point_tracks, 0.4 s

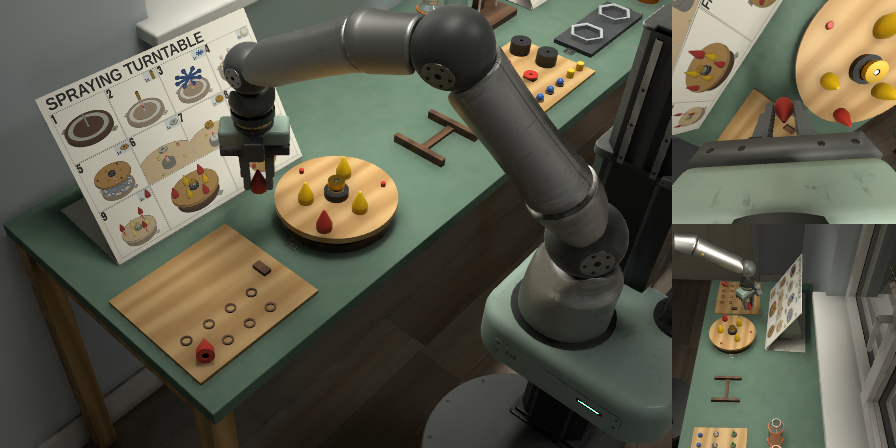R -131 -72 1328, -1 72 70, 100 -1 2, 26. Camera 978, 1 -72 -69
0: (252.9, 122.8, 1.244)
1: (243.7, 180.4, 1.327)
2: (271.3, 180.1, 1.328)

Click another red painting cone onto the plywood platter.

0: (290.6, 89.5, 1.307)
1: (287.4, 146.4, 1.390)
2: (298.8, 146.3, 1.390)
